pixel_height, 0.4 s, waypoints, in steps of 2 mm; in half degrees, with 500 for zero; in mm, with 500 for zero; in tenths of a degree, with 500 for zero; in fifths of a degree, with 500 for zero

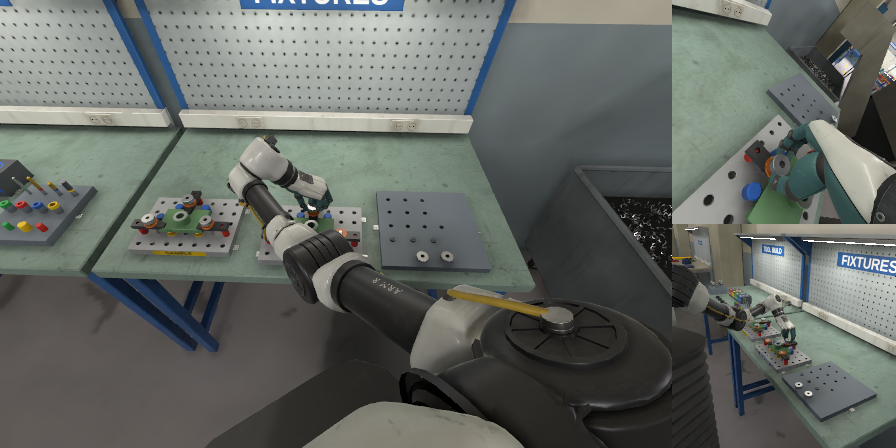R -64 584 552, 0 100 1, 98 0 20, 25, tips 16 26 124, 25 65 126, 6 66 125, -10 43 56, -22 42 51. Base. Head -30 50. Camera 1535, 0 77 64, 100 0 0

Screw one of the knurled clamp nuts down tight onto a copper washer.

R312206475499423500515t500492500i499510500m500509500r500498504l500499502 B500500500
